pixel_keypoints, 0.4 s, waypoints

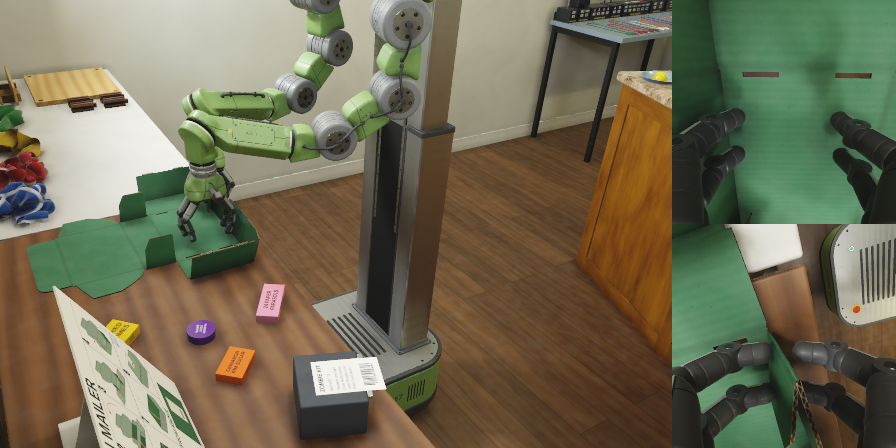R -333 -64 1649, 2 91 42, 96 -13 23, 13, tips 19 -15 130, 18 14 130, -18 17 131, -18 -15 131. L -308 11 1498, -2 86 50, -87 23 -44, 71, tips 18 46 146, 18 -41 149, -18 -43 148, -18 54 148. Base. Camera 800, 3 -87 -50

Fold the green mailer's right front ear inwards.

R365374491362440490379438492t500496500i500504500m500503500r500496500 L377412478368485481393475476t500483484i500510482m500512483r500485491 B500500500
